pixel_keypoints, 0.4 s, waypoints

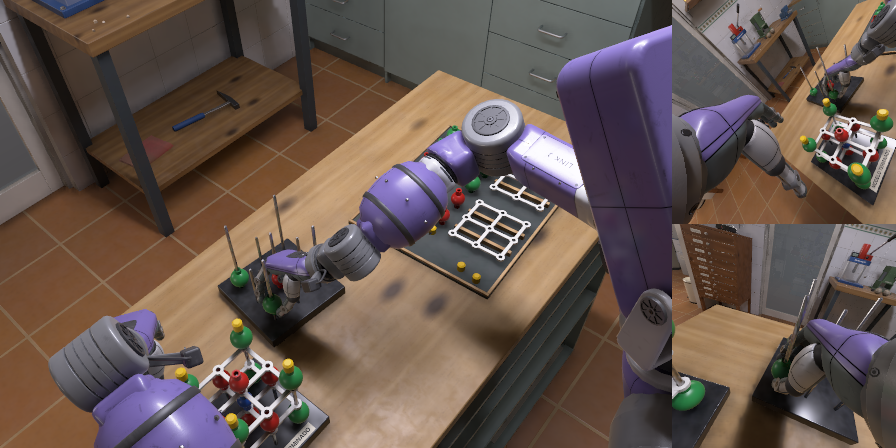R -113 142 1114, -29 78 55, -70 -57 44, 28, tips 15 26 124, 24 68 125, 5 69 125, -10 43 56. L -231 191 802, 6 68 73, 30 68 -67, 96, tips 15 12 123, 21 -106 124, 4 -106 125, -13 -107 122. Base. Camera 978, -6 -68 -73

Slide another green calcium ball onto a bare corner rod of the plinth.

R453541500447629499428603501t500498500i500502500m501502500r500499501 L296638500
